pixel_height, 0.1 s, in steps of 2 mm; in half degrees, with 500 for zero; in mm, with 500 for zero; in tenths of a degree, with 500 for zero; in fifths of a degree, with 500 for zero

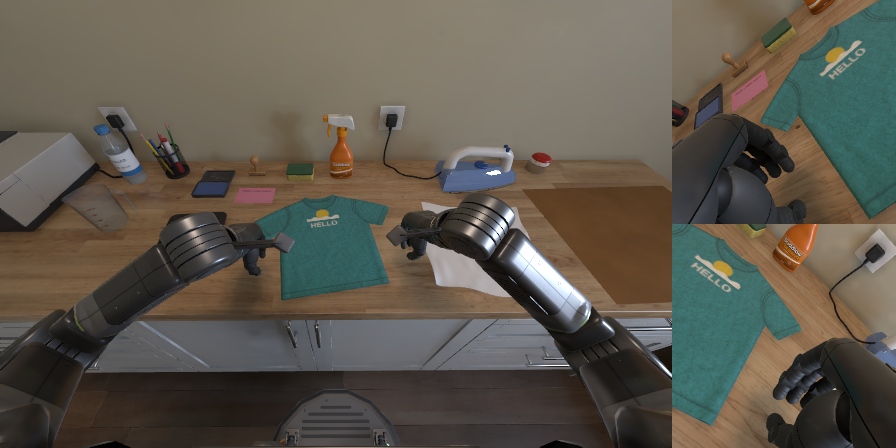R 162 451 328, 0 100 0, -13 0 99, 16, tips 16 35 121, 21 64 124, 4 69 124, -12 71 122, -28 73 109. L -167 452 298, 0 100 0, 8 0 -100, 29, tips 15 -26 124, 21 -68 125, 4 -72 125, -12 -71 122, -28 -73 109. Base. Head 0 48. Camera 1479, 0 74 67, 100 0 0

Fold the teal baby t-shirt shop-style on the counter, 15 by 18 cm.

R397255502500498501514t499488503i500506502m500501501r500500500l500500500 L268268502500497500493t500492498i500504499m500504499r500500500l500500500 B500500500 E499499
